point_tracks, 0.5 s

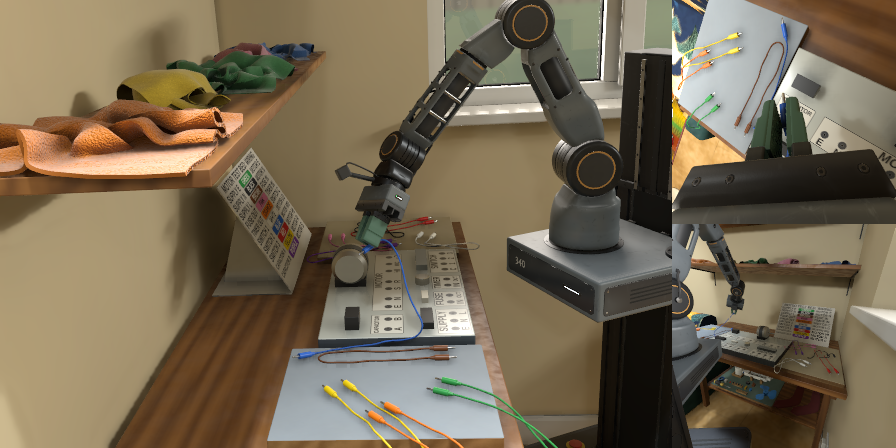R 63 27 1435, -37 90 -22, -52 0 85, 9. Base. Camera 676, -6 -95 -31
0: (389.3, 182.4, 1.462)
1: (371.5, 237.1, 1.423)
2: (363.2, 236.8, 1.447)
base: (0.000, 0.000, 0.000)

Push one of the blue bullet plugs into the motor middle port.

0: (403.7, 134.0, 1.513)
1: (396.9, 190.7, 1.491)
2: (392.0, 191.3, 1.509)
